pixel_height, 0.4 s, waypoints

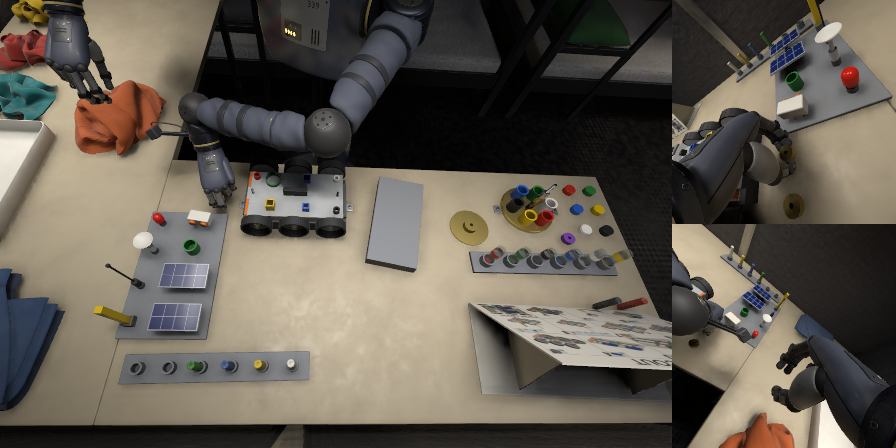R -461 501 563, 1 100 0, 1 0 -100, 25, tips 15 27 124, 24 67 125, 6 67 125, -10 40 66, -21 39 59. L -261 725 445, 0 100 0, -29 0 96, 19, tips 15 -30 124, 24 -65 125, 6 -64 125, -10 -40 60, -21 -40 55. Base. Camera 744, 6 89 46, 100 -6 0

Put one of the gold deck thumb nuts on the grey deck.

R104090243500500500499t500500500i500500500m500500500r500500500l500500500 L217194026500500500485t500492498i500503499m500504498r500499498l501499498 B500500500
